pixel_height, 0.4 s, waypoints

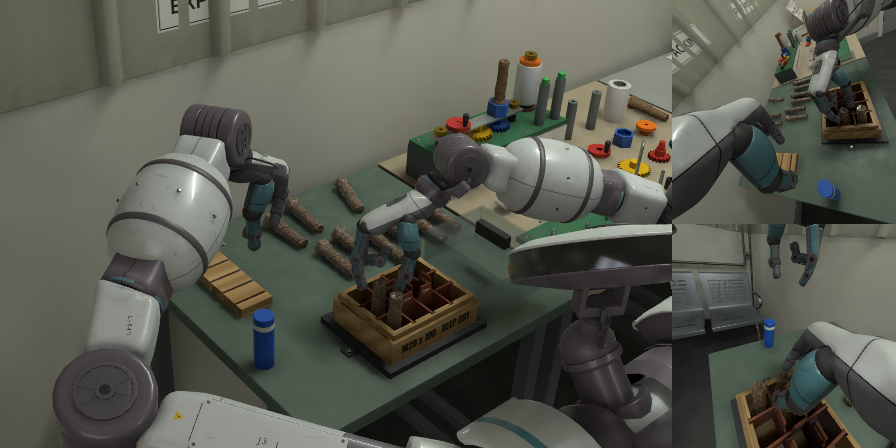R 110 1002 1353, -7 91 -40, -99 -3 10, 24, tips 21 27 153, 22 89 155, 9 54 93. L -87 873 1318, -1 100 0, -37 0 -93, 34, tips 21 -20 153, 21 -95 155, 9 -54 93. Base. Camera 1126, 2 55 84, 100 -3 0

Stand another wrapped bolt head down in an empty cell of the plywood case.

R367247166511487503499t500500500i500500500m500500500 L264227253t500500500i500501500m500500500 B500500500
